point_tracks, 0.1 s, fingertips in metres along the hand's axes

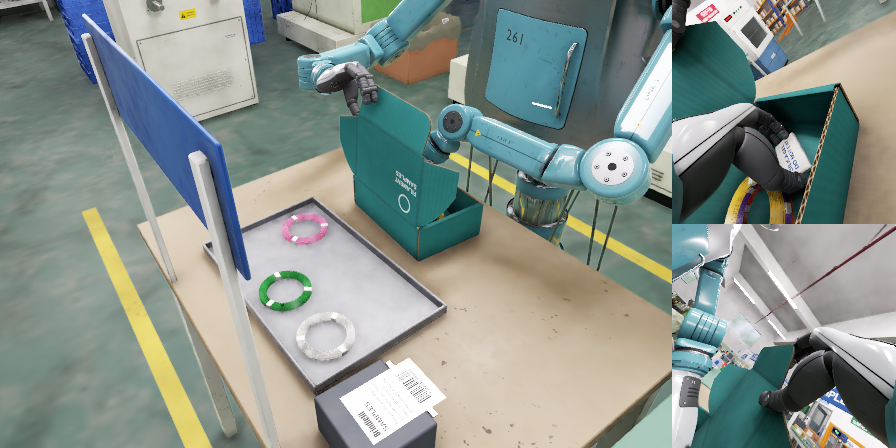R 56 -218 971, 37 86 -35, 20 -44 -87, 56, tips 20 12 125, 20 84 125, 4 82 126. L 135 -53 1100, 1 79 62, 99 8 -12, 59, tips 14 -9 124, 21 -81 125, 3 -84 124. Base. Camera 657, -6 -79 -61
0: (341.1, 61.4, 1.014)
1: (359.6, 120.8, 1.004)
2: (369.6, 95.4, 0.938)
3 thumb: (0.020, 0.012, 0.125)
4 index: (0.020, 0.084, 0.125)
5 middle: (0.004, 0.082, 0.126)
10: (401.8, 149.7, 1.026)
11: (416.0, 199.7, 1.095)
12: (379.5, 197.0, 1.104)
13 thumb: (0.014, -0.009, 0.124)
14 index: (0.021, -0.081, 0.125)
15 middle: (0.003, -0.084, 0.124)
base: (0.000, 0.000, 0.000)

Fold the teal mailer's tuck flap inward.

0: (347.4, 62.8, 1.019)
1: (358.6, 122.9, 1.005)
2: (373.9, 98.0, 0.944)
3 thumb: (0.012, 0.011, 0.125)
4 index: (0.022, 0.080, 0.126)
5 middle: (0.004, 0.082, 0.125)
10: (400.8, 156.2, 1.033)
11: (414.0, 204.8, 1.102)
12: (384.7, 203.6, 1.111)
13 thumb: (0.015, -0.024, 0.123)
14 index: (0.020, -0.076, 0.125)
15 middle: (0.004, -0.080, 0.125)
